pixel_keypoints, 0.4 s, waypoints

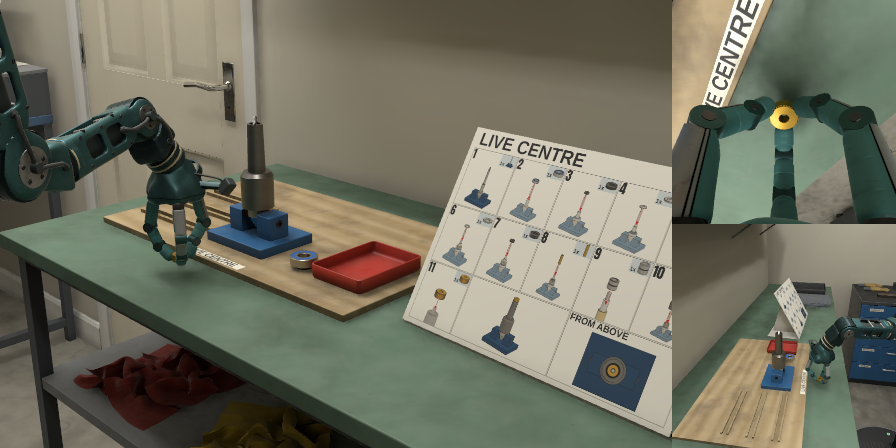R -258 47 1468, 1 95 32, -71 23 -66, 20, tips 0 -18 152, 16 9 152, -16 9 152. Camera 552, -1 -95 -32

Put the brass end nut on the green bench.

R339443501350544498338549505t500511495i486490492m513493493
